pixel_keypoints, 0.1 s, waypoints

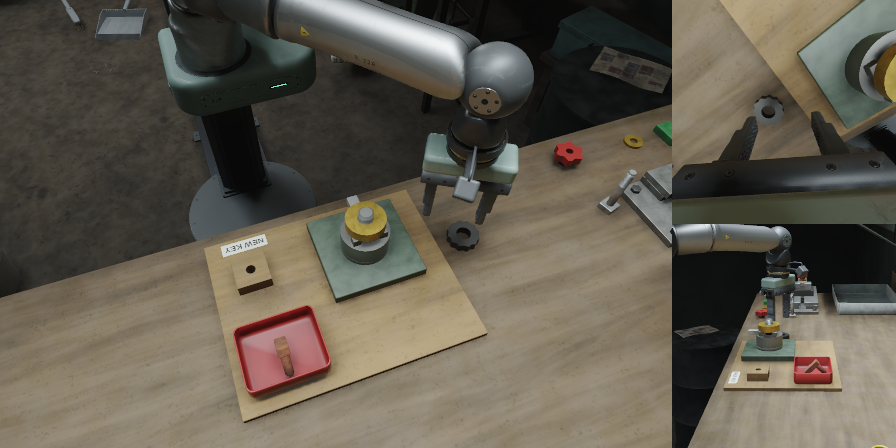R 169 -20 679, 2 58 81, -98 -17 14, 63. Camera 622, -2 -58 -81

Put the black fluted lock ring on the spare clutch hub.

R644402530654492528597482524
